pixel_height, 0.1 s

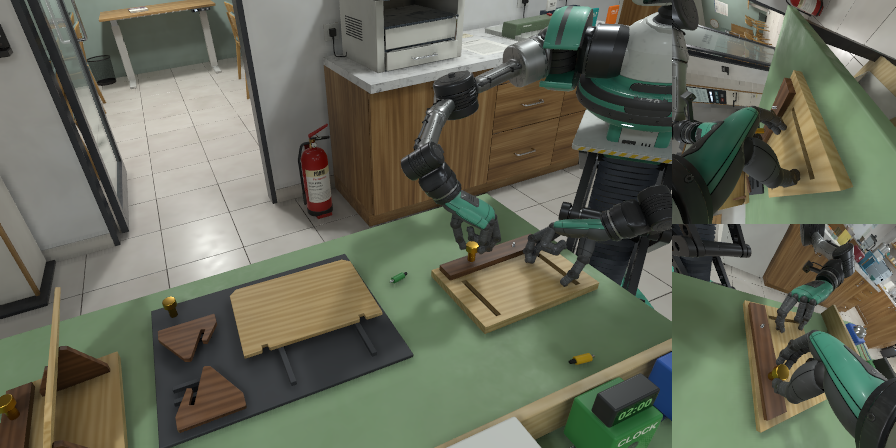R 237 589 777, 1 100 0, 97 -1 -25, 20, tips 15 29 124, 23 63 125, 6 64 125, -10 40 64, -21 39 58. L 384 630 735, -52 81 -27, 53 6 -85, 67, tips 13 -7 124, 22 -89 125, 7 -89 125, -10 -40 65, -21 -39 59. Base. Camera 665, -4 55 83, 100 8 0

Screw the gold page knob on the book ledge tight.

R471244075500540500484t502518495i499492497m500492496r500500497l500500498 L548270028499500498501t502501500i502501501m500500500r500500500l500500500 B500500500
